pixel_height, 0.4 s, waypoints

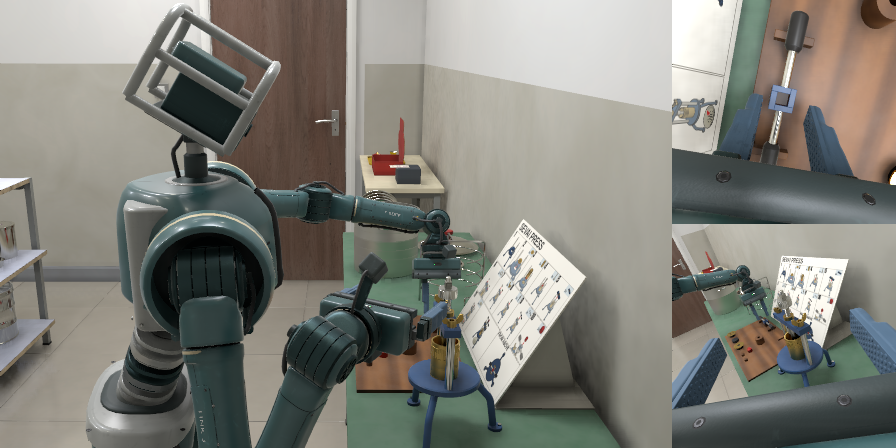R 84 331 842, 47 7 88, 88 3 -48, 110. L 241 604 1487, 0 93 -37, -100 0 0, 38. Base. Camera 655, 0 26 97, 100 0 0

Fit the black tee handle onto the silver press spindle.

R397301324 L437318030500501500500 B500500500
